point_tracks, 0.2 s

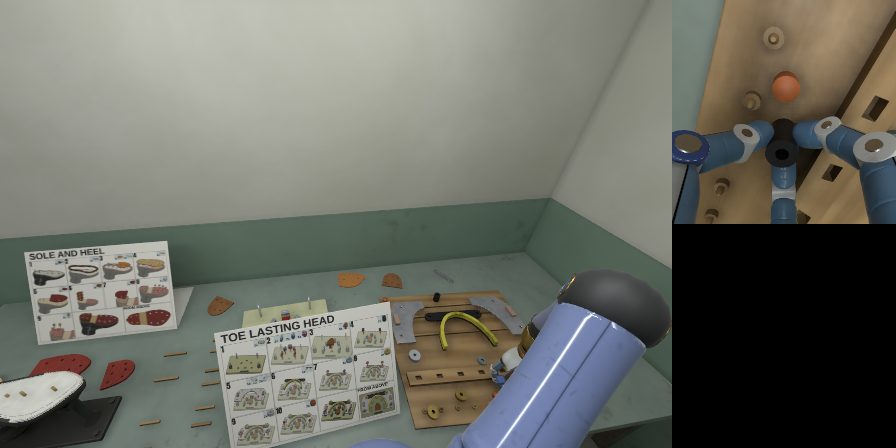R 469 443 735, -1 83 55, 6 -55 83, 16, tips 0 -17 145, 14 8 145, -13 7 145. Base. Camera 809, 0 -83 -56
0: (524.9, 361.4, 0.669)
1: (510.5, 392.7, 0.720)
2: (504.3, 378.9, 0.750)
3: (0.000, -0.017, 0.145)
4: (0.014, 0.008, 0.145)
5: (-0.013, 0.007, 0.145)
base: (0.000, 0.000, 0.000)

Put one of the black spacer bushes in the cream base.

0: (524.9, 361.3, 0.669)
1: (509.2, 389.7, 0.726)
2: (505.6, 381.6, 0.744)
3: (0.000, -0.006, 0.140)
4: (0.001, 0.000, 0.138)
5: (-0.001, 0.000, 0.138)
